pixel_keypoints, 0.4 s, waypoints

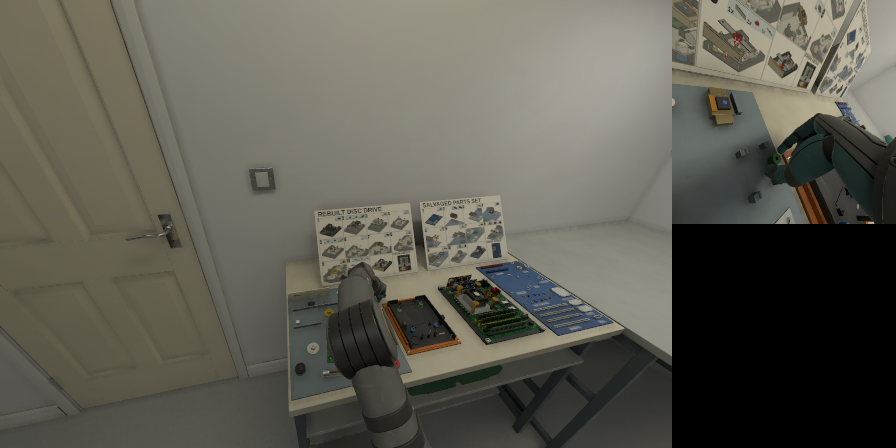R 142 277 794, 0 89 46, 74 -31 59, 11, tips 13 23 104, 13 56 106, 6 37 62. Base. Camera 629, 0 -89 -46

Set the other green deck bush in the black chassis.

R542575501537617505540613497t500503500i500496500m500500500 B500500500
